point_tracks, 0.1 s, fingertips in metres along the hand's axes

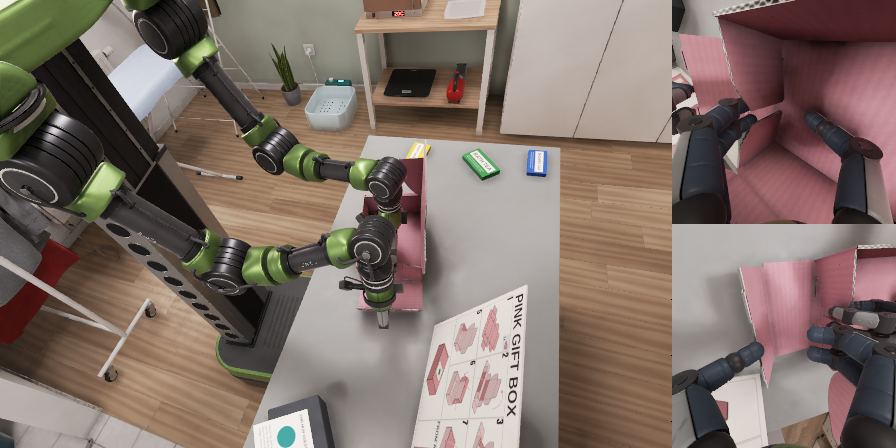R 116 166 886, 23 30 92, 4 -95 30, 42, tips 0 -28 128, 12 30 131, -12 31 131. L 140 96 990, 4 97 24, 22 -25 95, 51, tips 0 31 144, 12 -38 147, -12 -38 147. Base. Camera 1769, -19 -60 -78
0: (378.9, 287.4, 0.775)
1: (385.5, 308.9, 0.877)
2: (385.5, 281.9, 0.896)
3 thumb: (0.000, -0.028, 0.128)
4 index: (0.012, 0.030, 0.131)
5 middle: (-0.012, 0.031, 0.131)
10: (388.9, 214.9, 0.962)
11: (390.5, 255.9, 1.024)
12: (388.2, 265.3, 0.957)
13 thumb: (0.000, 0.031, 0.144)
14 index: (0.012, -0.038, 0.147)
15 middle: (-0.012, -0.038, 0.147)
base: (0.000, 0.000, 0.000)

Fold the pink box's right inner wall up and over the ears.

0: (379.3, 287.9, 0.776)
1: (385.9, 307.7, 0.880)
2: (385.8, 280.9, 0.897)
10: (388.9, 216.0, 0.965)
11: (390.4, 256.4, 1.031)
12: (387.9, 266.7, 0.956)
13 thumb: (0.000, 0.038, 0.145)
14 index: (0.012, -0.037, 0.147)
